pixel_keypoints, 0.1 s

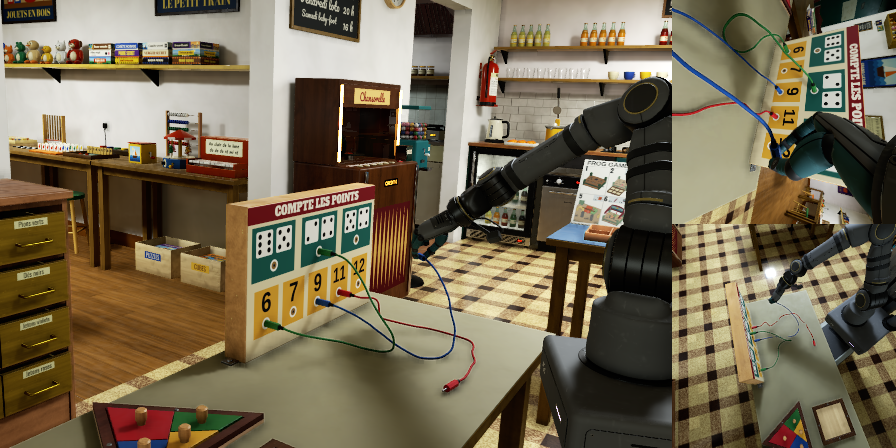R 181 66 1298, -20 69 70, -96 1 -28, 2, tips 13 30 104, 13 50 105, 5 38 52. Base. Camera 457, 4 -98 -19

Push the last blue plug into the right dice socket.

R592476508572535502566537501t502512496i502489496m500500500 B500500500
